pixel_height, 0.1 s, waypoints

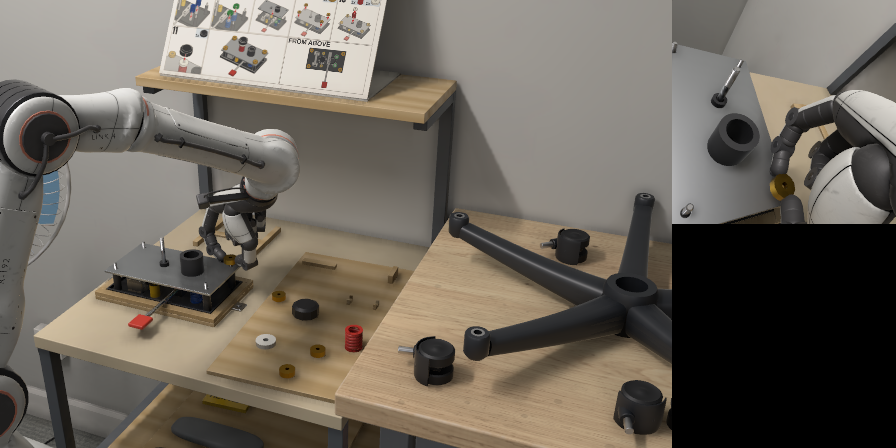R -187 727 1323, -2 100 4, -47 -5 88, 2, tips 12 49 154, 38 81 157, 9 63 97, -14 58 87, -30 57 78. Base. Camera 785, 0 44 90, 100 -1 0

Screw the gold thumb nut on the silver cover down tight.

R232263058499500500498t511500498i492497497m500500501r500500500l500500501 B500500500
